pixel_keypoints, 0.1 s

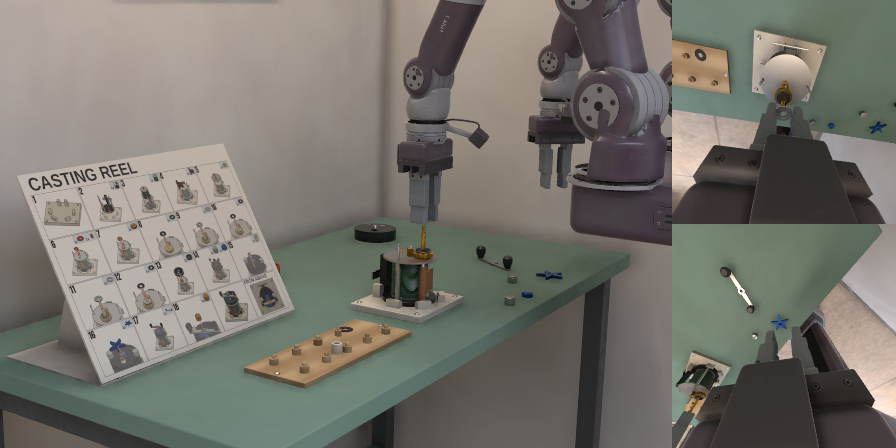R 410 -81 1954, -1 98 20, 98 -3 19, 23. L 144 -15 1693, -1 98 21, 57 -16 81, 23. Base. Camera 1348, 1 -98 -21

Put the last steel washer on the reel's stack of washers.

R718340500 L588386501592492500580497502 B500500500
